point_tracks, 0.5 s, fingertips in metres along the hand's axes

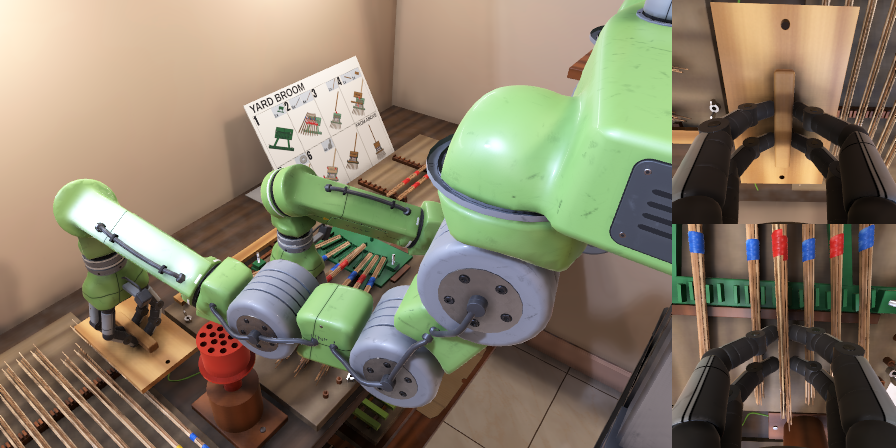R -65 150 951, 2 80 60, 82 34 -47, 7, tips 18 -12 146, 18 11 146, -18 12 146, -18 -12 146. L -342 178 863, 2 80 60, -64 47 -61, 12, tips 18 13 146, 18 -15 146, -18 -15 146, -18 13 146. Base. Camera 748, -2 -80 -60
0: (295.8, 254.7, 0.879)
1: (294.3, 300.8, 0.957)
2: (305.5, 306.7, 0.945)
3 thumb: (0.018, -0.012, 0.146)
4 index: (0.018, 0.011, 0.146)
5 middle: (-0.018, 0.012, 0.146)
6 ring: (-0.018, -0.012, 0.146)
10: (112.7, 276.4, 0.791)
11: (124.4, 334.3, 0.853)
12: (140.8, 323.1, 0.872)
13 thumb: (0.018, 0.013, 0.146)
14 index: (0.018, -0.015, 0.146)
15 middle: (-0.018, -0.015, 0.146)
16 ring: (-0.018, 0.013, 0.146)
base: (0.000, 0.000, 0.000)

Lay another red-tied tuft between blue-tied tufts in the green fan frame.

0: (296.1, 258.1, 0.883)
1: (296.0, 304.4, 0.961)
2: (304.4, 308.9, 0.951)
3 thumb: (0.018, -0.008, 0.145)
4 index: (0.018, 0.006, 0.145)
5 middle: (-0.018, 0.008, 0.145)
6 ring: (-0.018, -0.008, 0.145)
10: (112.9, 275.9, 0.790)
11: (127.4, 332.0, 0.856)
12: (138.0, 324.7, 0.869)
13 thumb: (0.018, -0.010, 0.134)
14 index: (0.017, 0.016, 0.129)
15 middle: (-0.019, 0.015, 0.131)
16 ring: (-0.019, -0.018, 0.128)
